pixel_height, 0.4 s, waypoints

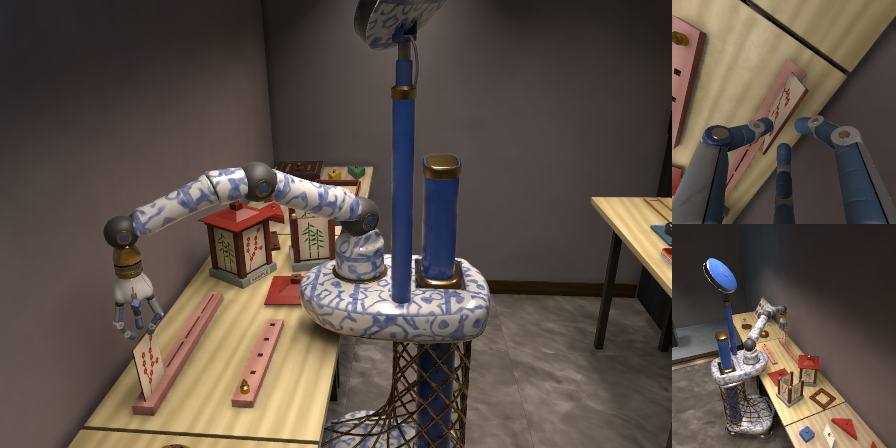R -489 726 1127, -1 100 0, -99 -1 11, 30, tips 0 -23 146, 20 11 147, -20 11 147. Base. Camera 920, -1 39 92, 100 3 0

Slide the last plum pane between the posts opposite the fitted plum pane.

R142340161499501499501t500500500i500500500m500500500 B500500500
